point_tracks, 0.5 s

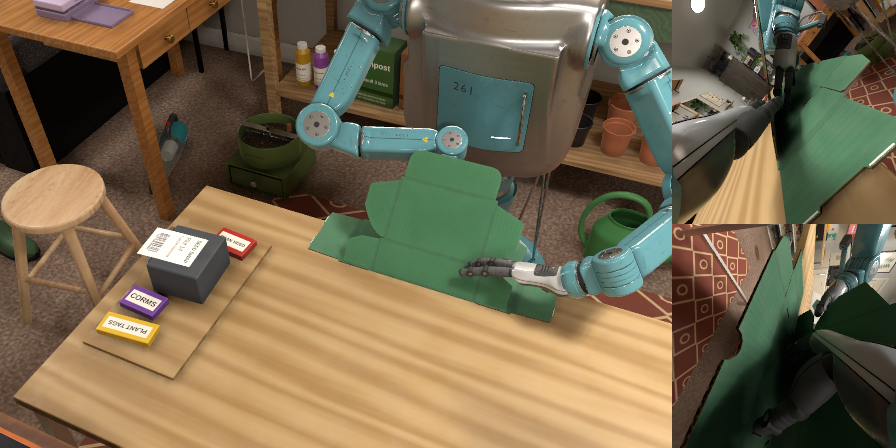R 195 53 1397, -58 80 15, 56 52 -64, 96, tips 14 -11 123, 22 107 124, 4 106 125. L 330 153 1304, -31 69 65, 85 51 -12, 31, tips 55 -104 75, 28 -145 92, 4 -153 102. Base. Camera 1728, -2 -73 -68
0: (466.2, 201.6, 1.379)
1: (412.6, 234.0, 1.434)
2: (449.7, 265.0, 1.360)
3: (0.014, -0.011, 0.123)
4: (0.022, 0.107, 0.124)
5: (0.004, 0.106, 0.125)
10: (540.1, 262.2, 1.226)
11: (519.8, 310.1, 1.301)
12: (496.3, 296.2, 1.307)
13: (0.055, -0.104, 0.075)
14: (0.028, -0.145, 0.092)
15: (0.004, -0.153, 0.102)
base: (0.000, 0.000, 0.000)

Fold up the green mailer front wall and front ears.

0: (460.7, 201.5, 1.365)
1: (412.8, 235.9, 1.433)
2: (446.7, 265.8, 1.367)
3: (0.020, -0.008, 0.122)
4: (0.026, 0.102, 0.126)
10: (539.1, 267.8, 1.176)
11: (513.7, 322.5, 1.236)
12: (491.6, 305.4, 1.249)
13: (0.056, -0.104, 0.075)
14: (0.029, -0.141, 0.099)
